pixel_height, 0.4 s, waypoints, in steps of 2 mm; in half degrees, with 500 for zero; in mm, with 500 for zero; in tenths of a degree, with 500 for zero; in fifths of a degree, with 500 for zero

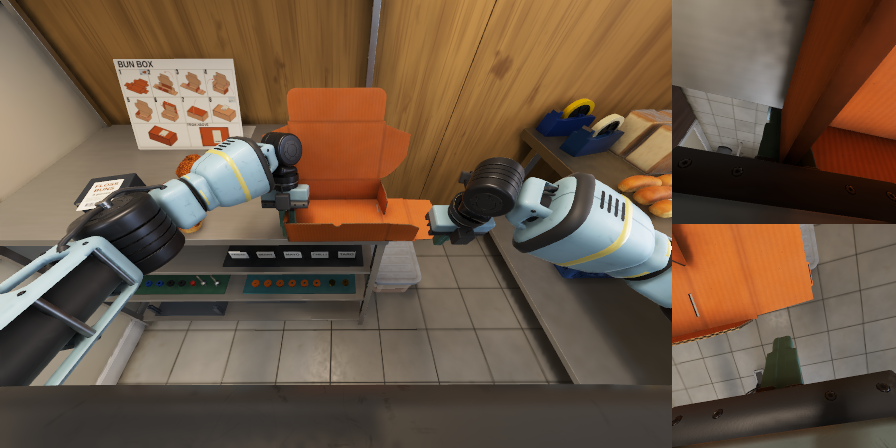R 246 436 317, 0 97 22, 100 0 -1, 0. L -124 466 368, -1 91 -41, 100 1 0, 9. Base. Head 0 50. Camera 1314, 0 77 64, 100 0 0

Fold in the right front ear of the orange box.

R412241434505500500500 L288233419493501501497 B500500500 E501500
